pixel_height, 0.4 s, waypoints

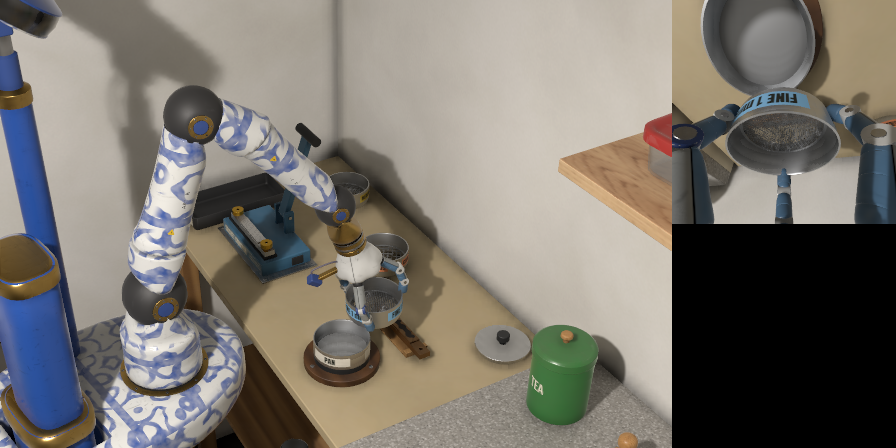R 65 1221 1531, 29 95 11, 17 -16 97, 104, tips 0 -61 147, 52 29 146, -51 30 147. Base. Camera 1333, 0 56 83, 100 1 0

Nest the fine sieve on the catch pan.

R342311121499503501485t500534495i455474488m543476490
